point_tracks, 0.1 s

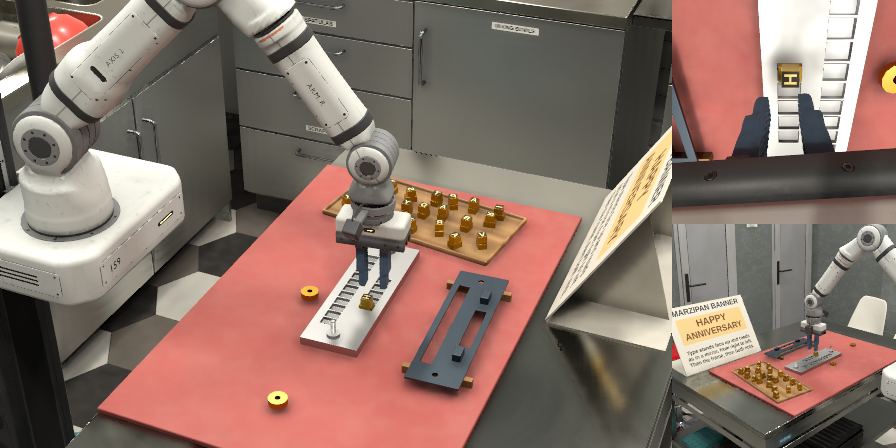R 61 88 1808, 2 85 53, -95 -14 27, 23. Base. Camera 1982, -2 -85 -53
0: (372.3, 214.1, 1.745)
1: (385.7, 279.5, 1.802)
2: (360.0, 275.5, 1.814)
base: (0.000, 0.000, 0.000)

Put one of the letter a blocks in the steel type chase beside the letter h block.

0: (394.1, 197.5, 1.778)
1: (407.0, 260.7, 1.840)
2: (380.7, 259.9, 1.844)
